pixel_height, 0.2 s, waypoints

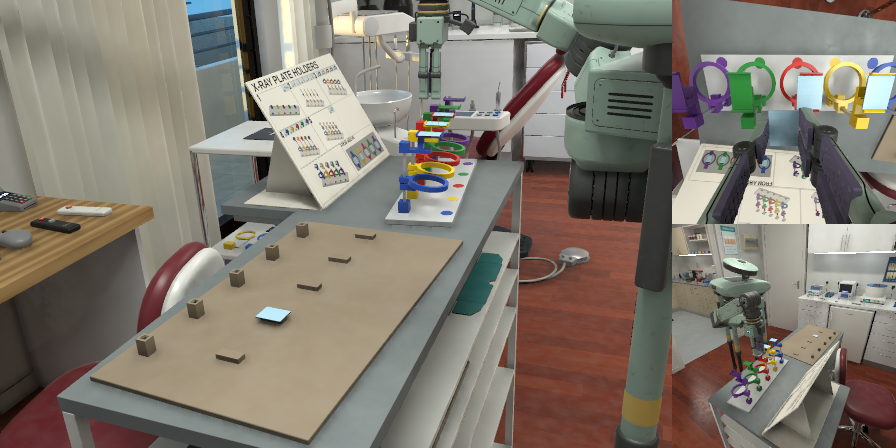R 185 252 1386, -4 100 1, -30 0 -95, 30. Base. Camera 468, -3 37 93, 100 7 0

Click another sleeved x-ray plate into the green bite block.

R444084217501500499492 B500500500
